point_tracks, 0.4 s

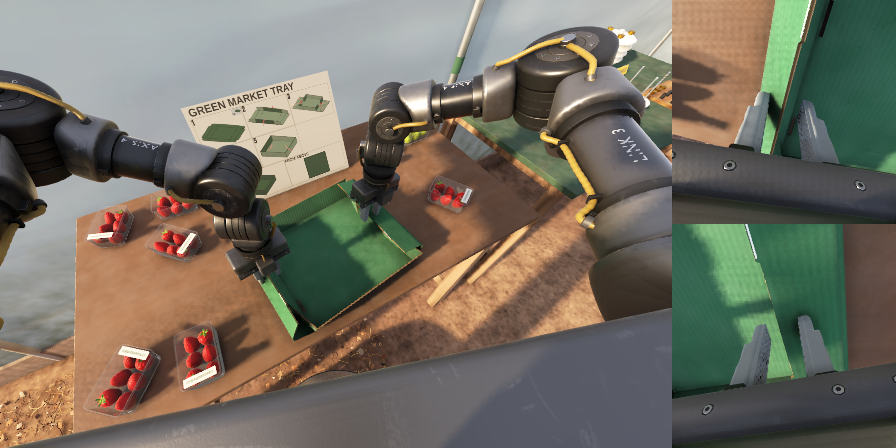R 89 -29 714, -3 60 80, 82 -44 37, 29. L -154 113 616, -1 58 81, 82 -47 34, 29. Base. Camera 660, 0 -58 -82
0: (375.9, 178.5, 0.618)
1: (361.8, 216.0, 0.705)
2: (376.0, 208.1, 0.723)
10: (255.1, 245.3, 0.518)
11: (277.0, 267.0, 0.624)
12: (257.6, 278.4, 0.607)
base: (0.000, 0.000, 0.000)

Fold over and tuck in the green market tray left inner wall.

0: (371.5, 184.9, 0.625)
1: (359.4, 220.5, 0.714)
2: (373.5, 212.2, 0.731)
10: (275.3, 232.2, 0.528)
11: (293.5, 255.7, 0.634)
12: (275.1, 266.5, 0.618)
